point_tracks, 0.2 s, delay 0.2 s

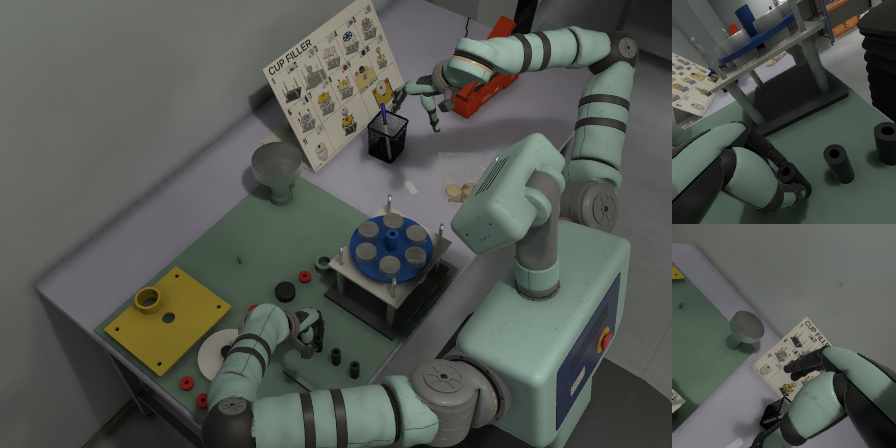R 161 -216 1328, 1 63 78, -78 -47 40, 81, tips 13 -10 103, 18 89 104, 3 90 105. L -39 241 1355, 25 69 68, -40 71 -58, 7, tips 13 -25 105, 13 -54 105, 5 -37 63. Base. Camera 1993, -1 -63 -78
0: (419.8, 68.3, 1.235)
1: (435.6, 126.9, 1.308)
2: (394.3, 106.5, 1.348)
3: (0.013, -0.010, 0.103)
4: (0.018, 0.089, 0.104)
5: (0.003, 0.090, 0.105)
10: (300.0, 304.6, 1.273)
11: (313.6, 345.1, 1.347)
12: (319.1, 334.3, 1.362)
13: (0.013, -0.025, 0.105)
14: (0.013, -0.054, 0.105)
15: (0.005, -0.037, 0.063)
base: (0.000, 0.000, 0.000)

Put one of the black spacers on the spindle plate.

0: (419.8, 68.3, 1.235)
1: (435.6, 126.8, 1.308)
2: (394.3, 106.5, 1.348)
10: (299.7, 301.0, 1.263)
11: (314.2, 340.5, 1.339)
12: (318.3, 332.6, 1.351)
13: (0.014, -0.034, 0.102)
14: (0.015, -0.046, 0.103)
15: (0.005, -0.037, 0.057)
